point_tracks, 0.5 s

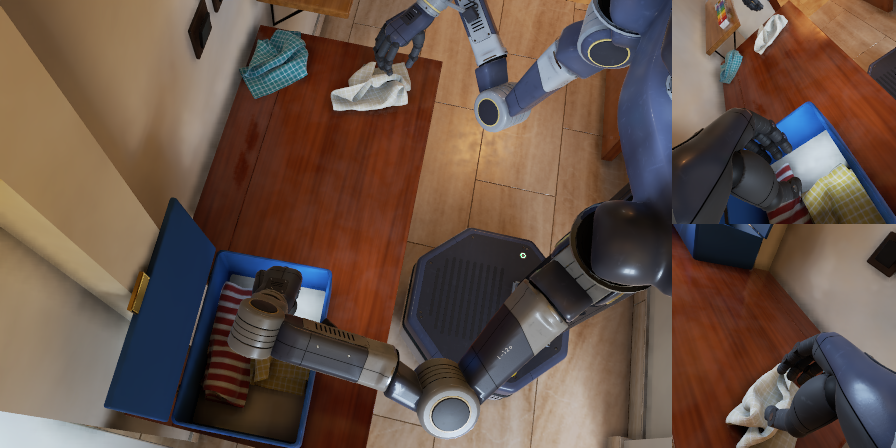R 144 -361 1351, -9 58 81, -87 34 -34, 40, tips 15 19 125, 21 74 125, 4 74 125, -12 75 121, -27 77 109. L -85 147 1068, -3 47 88, -17 87 -46, 30, tips 15 -24 124, 21 -69 125, 4 -70 125, -13 -70 122, -28 -72 109. Base. Camera 1233, 2 -37 -93
0: (408.0, 19.7, 1.255)
1: (409.0, 61.7, 1.362)
2: (386.9, 68.3, 1.341)
3: (0.015, 0.019, 0.125)
4: (0.021, 0.074, 0.125)
5: (0.004, 0.074, 0.125)
6: (-0.012, 0.075, 0.121)
7: (-0.027, 0.077, 0.109)
10: (285.2, 278.9, 0.962)
11: (284.9, 317.4, 1.057)
12: (290.7, 291.5, 1.080)
13: (0.015, -0.024, 0.124)
14: (0.021, -0.069, 0.125)
15: (0.004, -0.070, 0.125)
16: (-0.013, -0.070, 0.122)
17: (-0.028, -0.072, 0.109)
base: (0.000, 0.000, 0.000)

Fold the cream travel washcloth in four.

0: (410.0, 15.4, 1.265)
1: (406.7, 58.0, 1.373)
2: (385.9, 63.2, 1.349)
3: (0.015, 0.020, 0.125)
4: (0.021, 0.073, 0.125)
5: (0.004, 0.073, 0.125)
6: (-0.012, 0.074, 0.121)
7: (-0.027, 0.076, 0.109)
10: (290.1, 259.8, 0.967)
11: (297.8, 300.4, 1.063)
12: (297.9, 268.1, 1.089)
13: (0.015, -0.019, 0.124)
14: (0.021, -0.075, 0.125)
15: (0.004, -0.076, 0.125)
16: (-0.013, -0.075, 0.122)
17: (-0.028, -0.077, 0.109)
